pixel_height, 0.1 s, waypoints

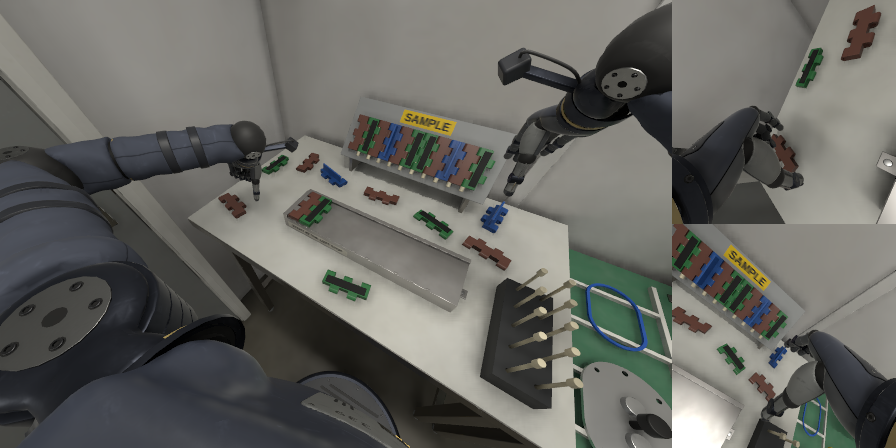R 319 250 340, 0 100 0, 48 0 88, 96, tips 15 -12 123, 21 106 124, 4 106 125, -13 107 122, -28 104 102. L -246 439 516, -16 98 -9, 44 -1 -90, 53, tips 15 0 124, 15 -93 125, 6 -44 74, -10 -40 66, -22 -39 59. Base. Head 29 50. Camera 523, 0 76 65, 100 0 0

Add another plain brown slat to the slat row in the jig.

R511169273 L239185071499475502501t500501500i500498500m500500500r500499500l500500500 B500500500
